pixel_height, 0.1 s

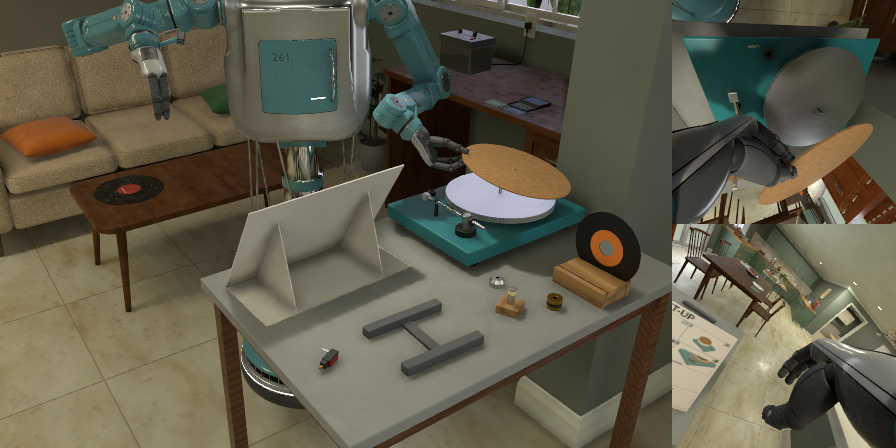R -381 474 1406, 5 98 -17, 29 -18 -94, 44, tips 15 17 124, 21 77 125, 4 77 125. L 322 677 1638, 96 -3 -29, 0 -100 8, 0, tips 15 -41 125, 21 -53 125, 4 -55 125. Base. Camera 904, -1 47 88, 100 1 0

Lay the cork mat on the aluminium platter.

R161110430t500500500i500500500m500500500 L456155205505486502500t502480492i499512495m500506497 B500500500
